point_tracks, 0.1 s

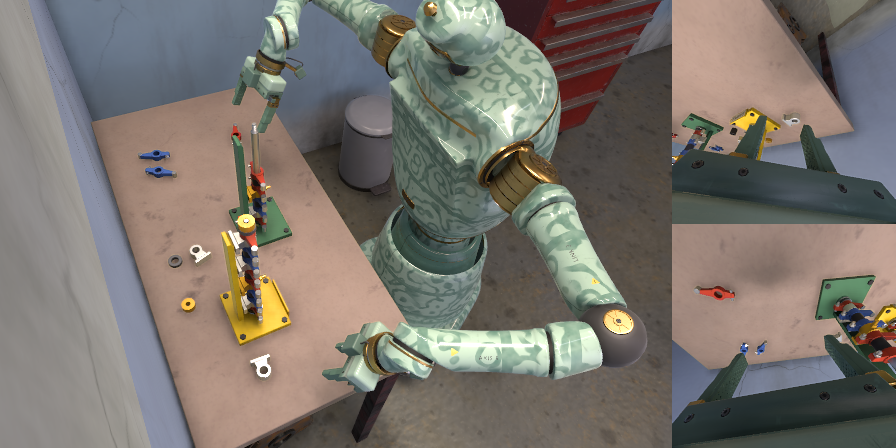R -210 -267 1211, -43 74 52, 59 67 -46, 107. L 1 256 936, -57 29 77, -42 70 -58, 48. Base. Camera 1018, 8 -60 -80
0: (266.0, 68.1, 1.148)
1: (235.3, 98.1, 1.240)
2: (262.2, 127.9, 1.182)
10: (376.1, 353.9, 0.844)
11: (327.7, 375.9, 0.916)
12: (342.8, 344.7, 0.956)
base: (0.000, 0.000, 0.000)

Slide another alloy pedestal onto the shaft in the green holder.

0: (267.5, 57.6, 1.185)
1: (237.7, 87.5, 1.277)
2: (264.7, 115.9, 1.221)
10: (354.6, 361.4, 0.848)
11: (306.9, 375.3, 0.925)
12: (327.3, 347.0, 0.963)
